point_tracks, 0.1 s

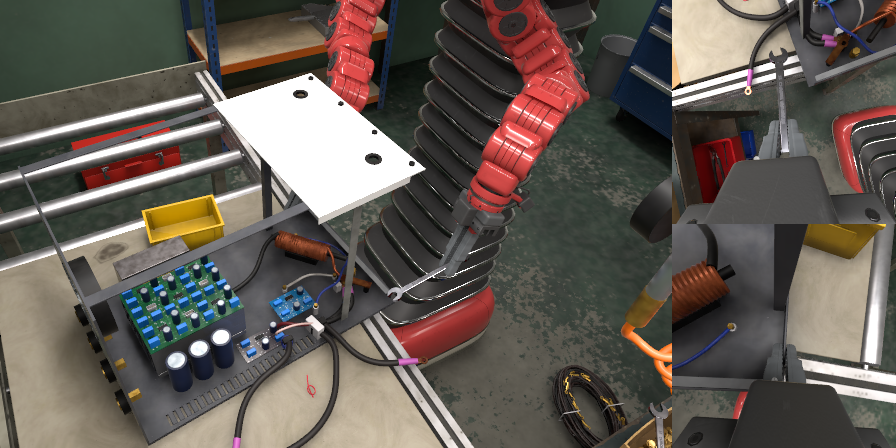R -100 -33 1242, -43 76 48, -56 -65 52, 4. L 202 75 1003, -33 80 50, -36 -60 71, 9. Camera 916, 6 -69 -72
0: (312.2, 164.4, 1.184)
1: (292.7, 211.6, 1.236)
2: (287.3, 204.9, 1.248)
10: (478.1, 210.3, 0.943)
11: (443.6, 259.3, 1.013)
12: (451.8, 269.8, 0.993)

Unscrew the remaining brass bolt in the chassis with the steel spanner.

0: (311.7, 164.7, 1.186)
1: (291.8, 210.9, 1.240)
2: (287.3, 205.2, 1.250)
10: (512.0, 206.2, 0.913)
11: (467.2, 252.1, 0.985)
12: (472.0, 260.3, 0.971)
